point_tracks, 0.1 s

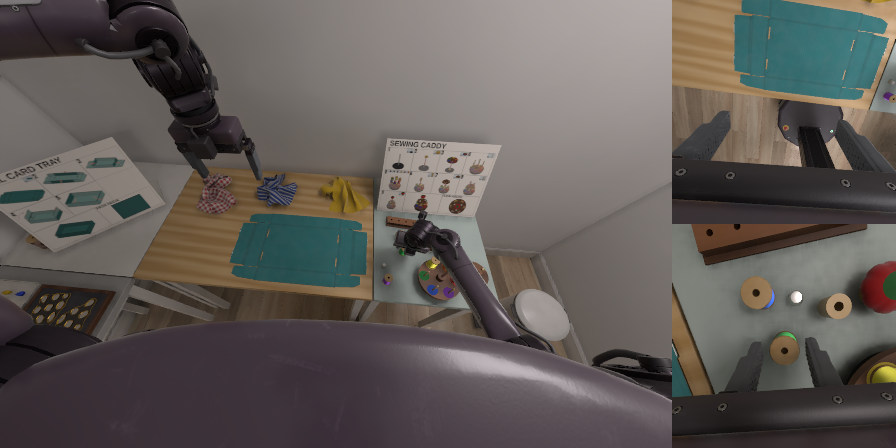R 264 89 850, 8 29 95, 96 25 -15, 44. L -229 -112 488, 0 52 85, 100 4 -3, 110. Base. Camera 821, 0 -52 -85
0: (412.6, 239.4, 0.736)
1: (396.1, 244.2, 0.855)
2: (413.0, 248.7, 0.845)
10: (201.8, 121.4, 0.385)
11: (259.3, 172.6, 0.486)
12: (200.4, 170.5, 0.489)
base: (0.000, 0.000, 0.000)

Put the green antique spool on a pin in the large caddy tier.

0: (412.3, 240.0, 0.739)
1: (401.2, 246.1, 0.855)
2: (407.4, 247.8, 0.851)
10: (201.7, 121.4, 0.386)
11: (259.2, 172.6, 0.486)
12: (200.3, 170.5, 0.489)
